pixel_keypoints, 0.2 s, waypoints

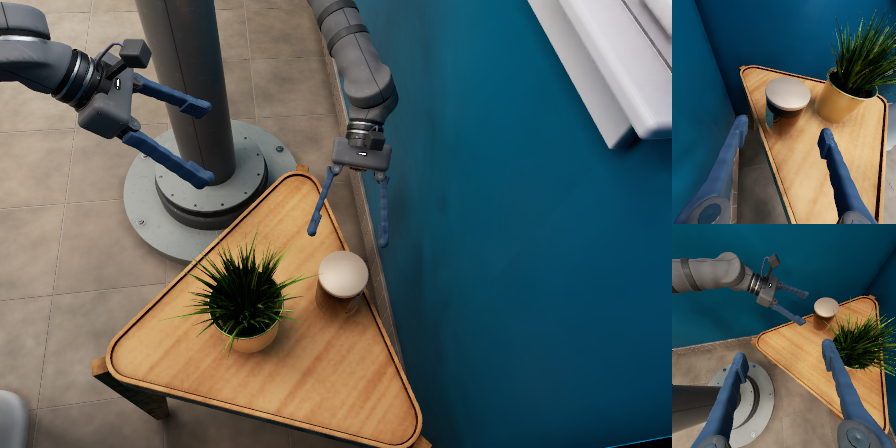R -196 -117 698, 62 30 73, 15 86 -49, 114. L 21 18 848, -16 99 5, -99 -16 -1, 110. Camera 1317, 9 -50 -86

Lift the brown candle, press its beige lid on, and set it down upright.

R286318500363326500365434500 L525386500476478499551497498
